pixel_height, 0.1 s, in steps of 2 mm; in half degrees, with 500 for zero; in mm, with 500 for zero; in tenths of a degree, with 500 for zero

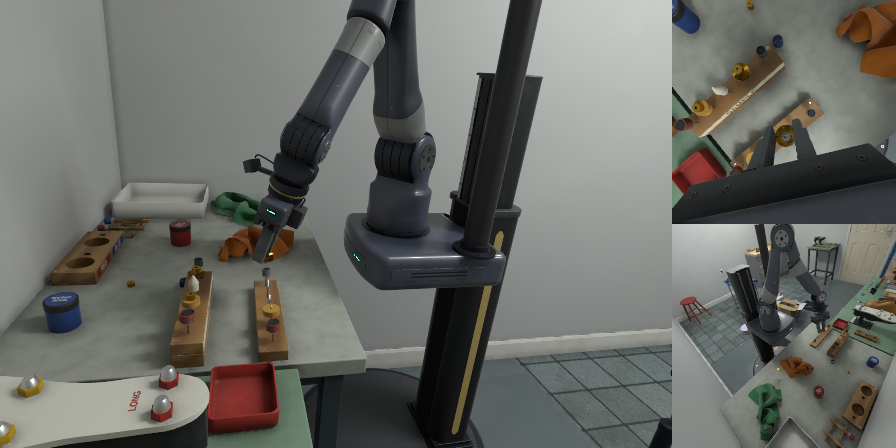R -110 324 701, -31 95 6, 20 0 98, 26. Base. Camera 1242, 3 35 94, 100 -8 0

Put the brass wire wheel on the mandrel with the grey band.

R273260451500499499495 B500500500
